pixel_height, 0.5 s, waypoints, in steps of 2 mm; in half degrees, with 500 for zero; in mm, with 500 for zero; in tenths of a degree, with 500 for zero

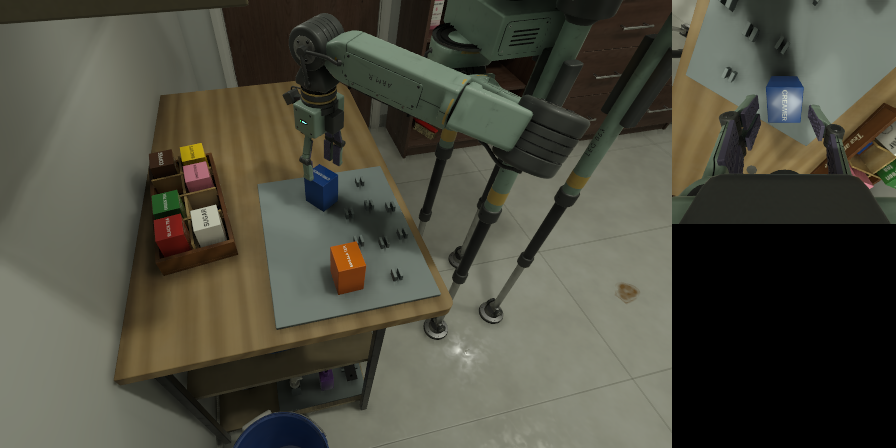R -29 494 600, 0 100 -1, -65 -1 -76, 63. Base. Camera 1410, 0 75 66, 100 -1 0

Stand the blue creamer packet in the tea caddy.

R320175442500501499500 B500500500
